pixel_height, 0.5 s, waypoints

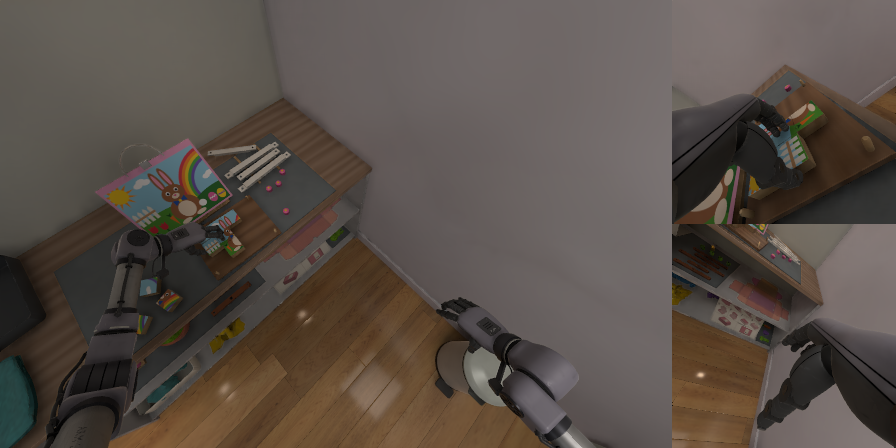R 331 736 33, 0 100 0, -50 0 87, 96, tips 15 -12 123, 26 105 124, 5 106 125, -16 106 122, -40 102 103. L -418 781 298, 16 97 16, -73 22 -64, 61, tips 14 -9 124, 24 -84 125, 5 -85 126, -11 -40 66, -27 -38 59. Base. Head 1 64. Camera 832, 0 90 43, 100 0 0

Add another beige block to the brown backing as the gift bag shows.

R456328096t500500500r500500500l500500500 L202245078498497500499t500500500i500500500m500500500r500499499l500500500 B500500500
